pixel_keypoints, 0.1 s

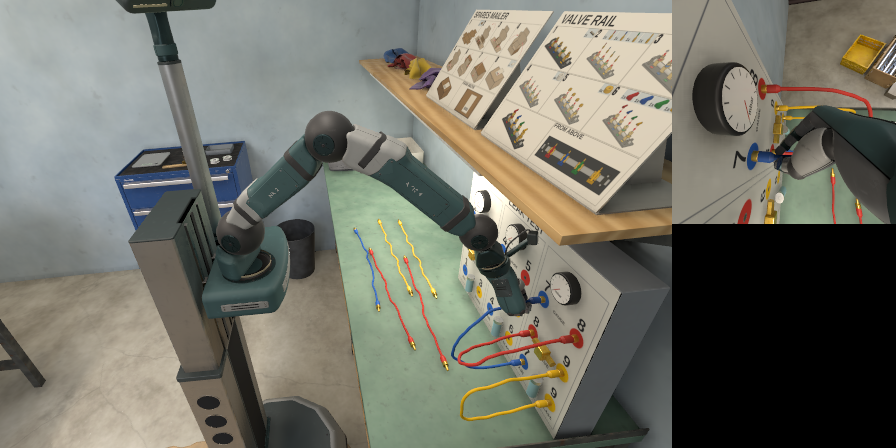R 438 177 835, 70 27 66, -6 95 -31, 0, tips 9 38 123, 16 56 126, 7 44 69. Base. Camera 909, -6 -85 -52

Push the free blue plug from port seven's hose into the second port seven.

R664604494685600498687629489t507481501i499518499m500500505 B500500500
